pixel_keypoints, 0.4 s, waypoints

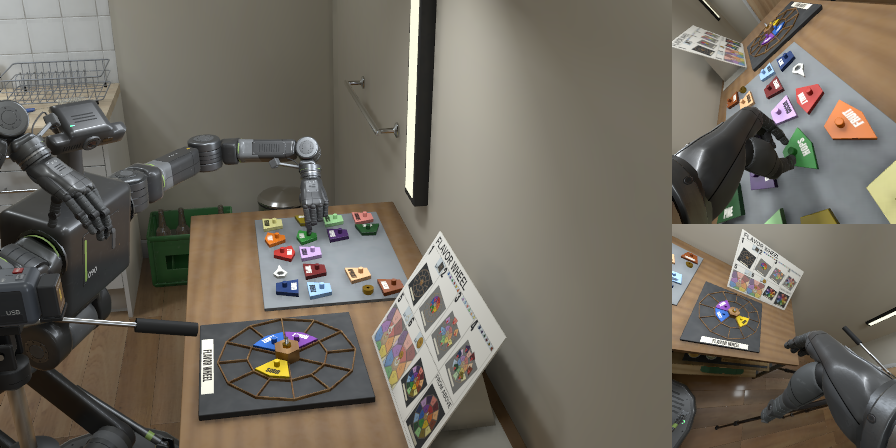R -476 3 1410, 1 90 44, 96 11 -25, 96, tips 15 -12 123, 21 106 124, 4 106 125, -13 107 122, -28 104 102. L -79 8 2193, 1 90 43, -15 -42 90, 9, tips 15 -30 125, 15 -64 126, 6 -44 74, -10 -40 66, -22 -39 60. Base. Camera 997, -1 -90 -43

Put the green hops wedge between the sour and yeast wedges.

R235411500t500500500 L471451503471506501473511505t500492500i501511500m500500500r500500500l500500500 B500500500
